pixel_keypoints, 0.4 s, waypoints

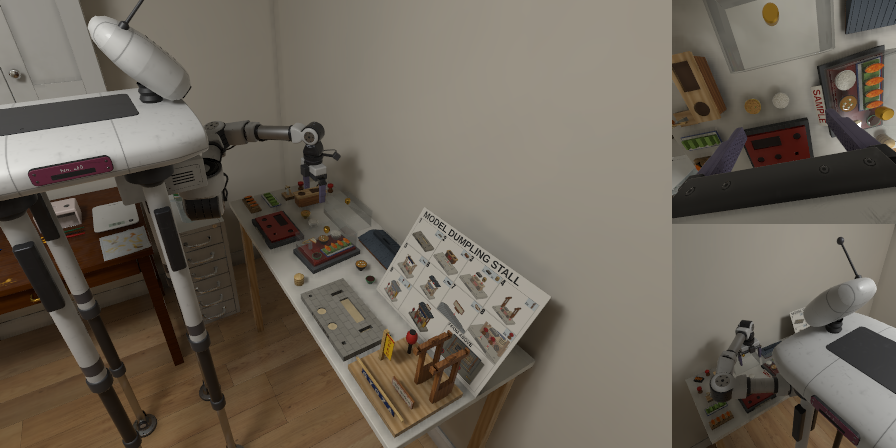R -80 -117 1425, -1 83 56, 50 49 -71, 110. Base. Camera 862, 1 -83 -56

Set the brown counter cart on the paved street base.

R471394606465426598479446604
